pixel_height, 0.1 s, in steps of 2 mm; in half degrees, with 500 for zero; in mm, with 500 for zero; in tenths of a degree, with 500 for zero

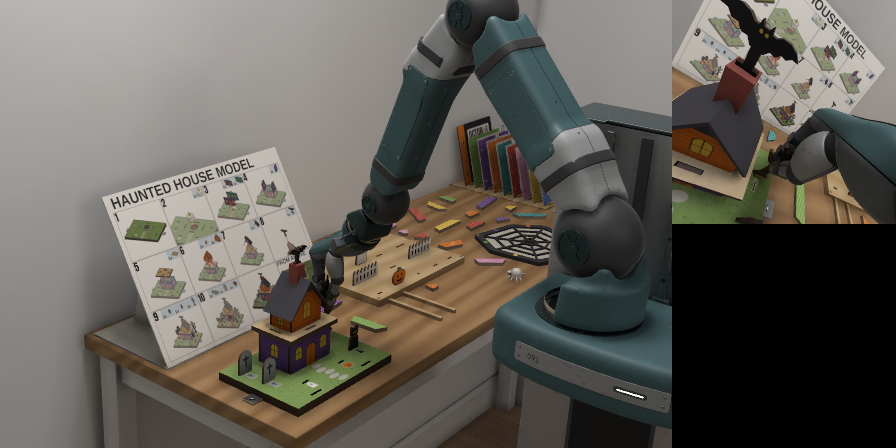R 7 730 1591, -4 100 -3, -61 0 79, 0, tips 15 37 124, 21 50 126, 5 53 124. Base. Camera 1620, 1 35 94, 100 -3 0

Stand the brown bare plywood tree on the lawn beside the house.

R324300443500500500500t503511497i500498499m500497499 B500500500
